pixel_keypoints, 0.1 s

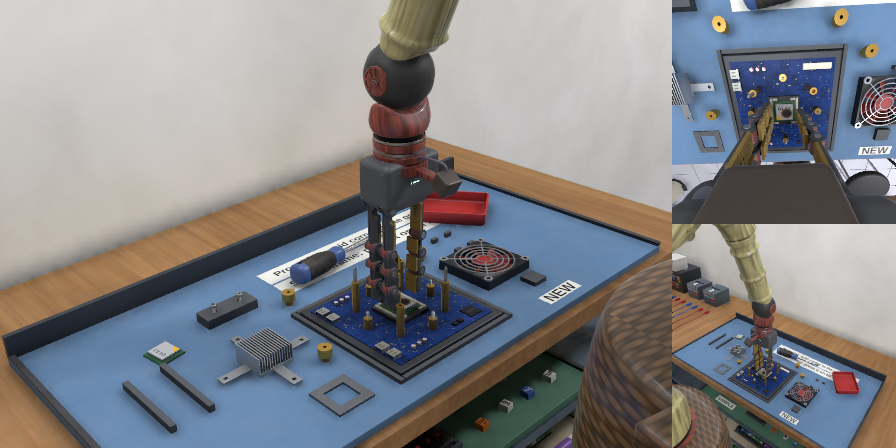R 84 77 1055, 4 90 44, 75 -31 58, 38. Camera 596, -4 -90 -43

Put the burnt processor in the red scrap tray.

R563467502
